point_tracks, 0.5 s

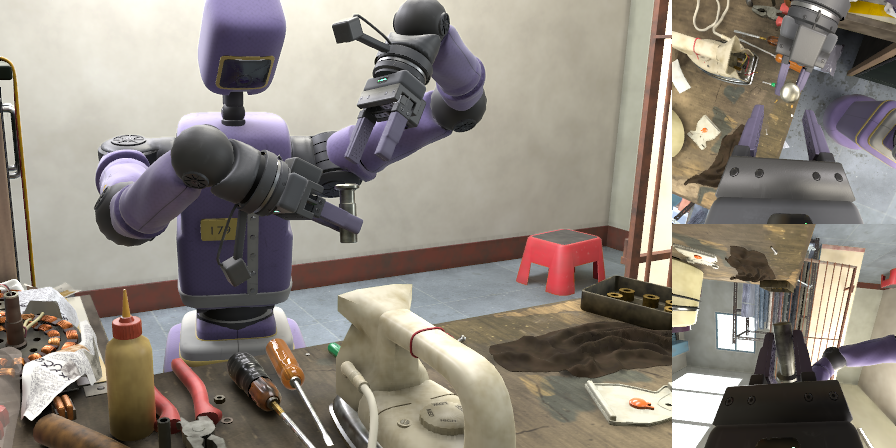R 10 -1 798, 83 39 41, -44 0 90, 20. L 39 -84 809, -36 89 -26, -60 -1 80, 45. Camera 339, 1 -97 -23
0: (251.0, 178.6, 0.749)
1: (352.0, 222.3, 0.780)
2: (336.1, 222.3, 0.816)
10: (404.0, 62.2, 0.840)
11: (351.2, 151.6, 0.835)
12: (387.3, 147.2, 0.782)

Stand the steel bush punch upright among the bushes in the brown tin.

0: (257.5, 179.3, 0.752)
1: (357.7, 220.1, 0.786)
2: (346.3, 219.4, 0.813)
10: (401.3, 63.5, 0.837)
11: (348.8, 153.9, 0.833)
12: (384.6, 150.0, 0.781)
